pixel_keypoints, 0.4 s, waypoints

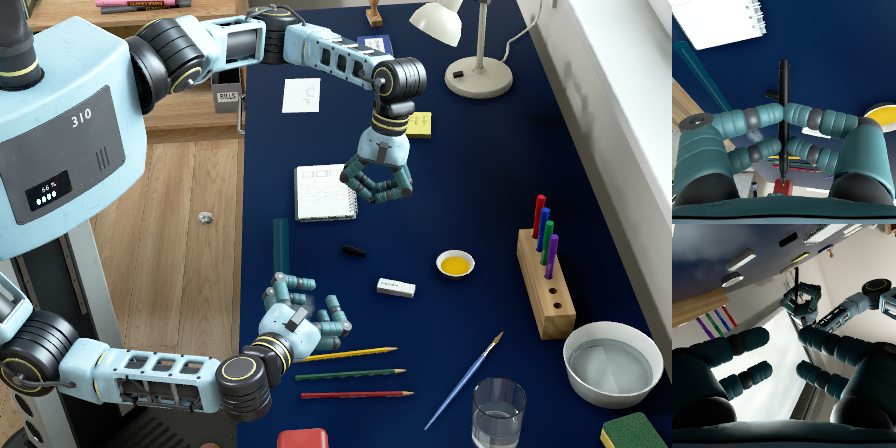R -22 103 1429, 45 -51 73, -81 -59 9, 22, tips 19 -19 109, 19 19 109, -19 19 109, -19 -19 109. L 62 -40 1645, -17 86 48, 97 22 -4, 0, tips 19 6 108, 19 -7 108, -19 -10 110, -19 10 109. Camera 1150, -4 -75 -66

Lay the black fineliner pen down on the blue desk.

R451664509500605509478580509t500500500i500500500m500500500r500500500 L542422456520531417507524416t500499499i500502499m500504498r500496498
